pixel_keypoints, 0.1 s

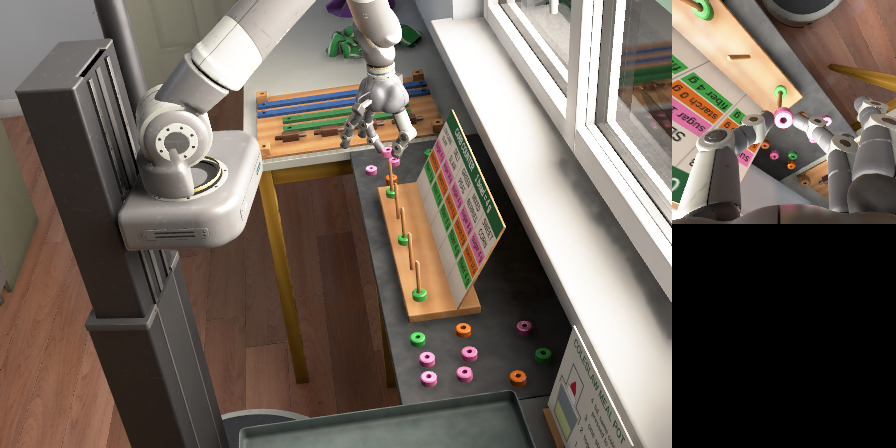R 115 -174 1886, 11 81 57, -76 -30 57, 23, tips 0 -25 175, 30 99 174, 0 21 178, -30 96 176. Camera 1083, -11 -82 -56

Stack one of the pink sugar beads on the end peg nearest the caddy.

R547314496556388498545383494t500505499i500495502m500492498r500498501
